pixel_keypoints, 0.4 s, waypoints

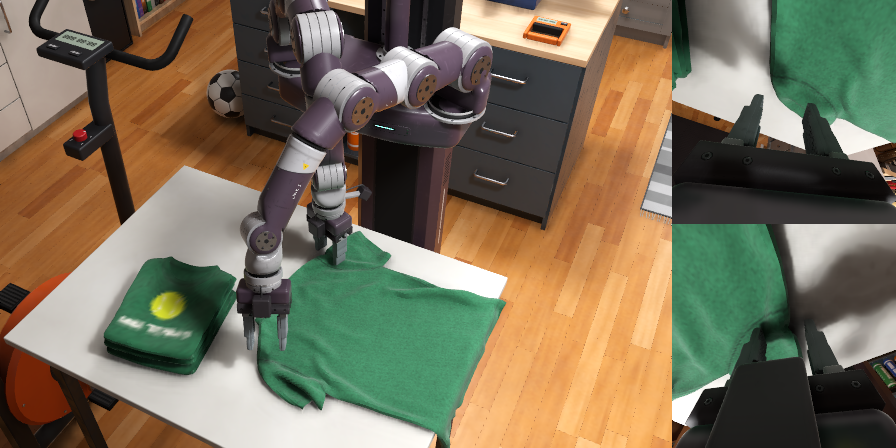R -13 59 1617, 1 72 70, -67 -51 54, 50. L -130 220 1375, 1 91 41, 100 1 -4, 50. Base. Camera 1984, -1 -72 -69

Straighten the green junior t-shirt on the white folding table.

R492483504
